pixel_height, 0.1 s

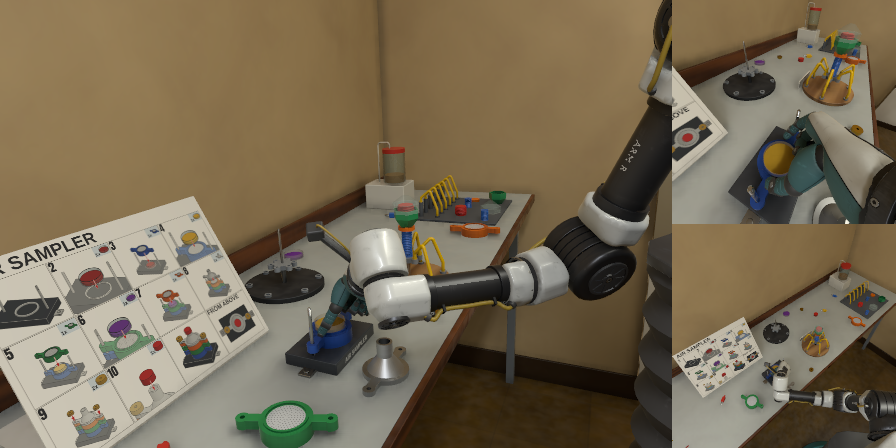R -37 401 796, -51 85 16, 30 0 95, 45, tips 16 5 124, 15 88 126, 7 43 72, -10 40 62, -22 39 57. Base. Camera 461, -2 28 96, 100 7 0

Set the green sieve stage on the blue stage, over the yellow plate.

R331307079500500500499t499500500i500500500m499501501r500499504l501501502 B500500500
